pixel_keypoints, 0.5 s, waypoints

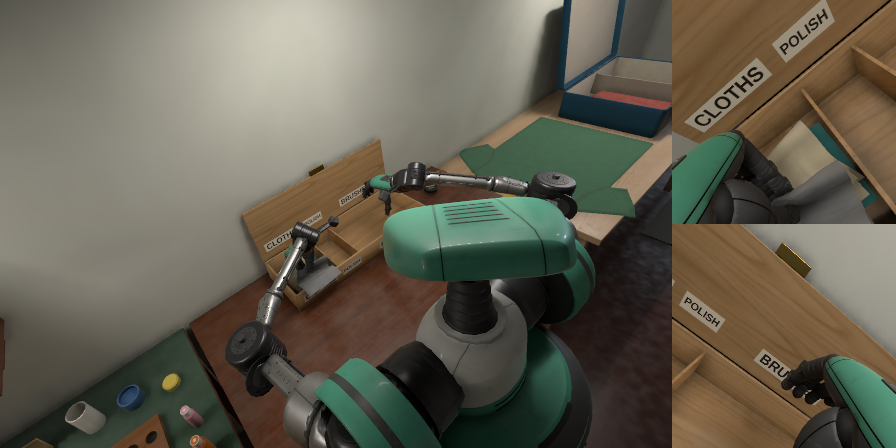R 135 -70 1139, -3 60 80, -65 -62 45, 85, tips 15 -4 124, 21 96 126, 4 96 125, -12 97 122, -28 98 106. L -85 139 1100, 22 80 56, 58 35 -73, 0, tips 14 -38 125, 18 -54 126, 3 -52 126, -12 -47 121, -27 -88 110. Base. Camera 1692, -15 -75 -65

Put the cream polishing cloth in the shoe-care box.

R544429500549480502530455498t500500500i500499500m500500500r500500500l500500500 L459517524471561522470560515t504475489i501516494m501506497r500500501l500499500 B500500500
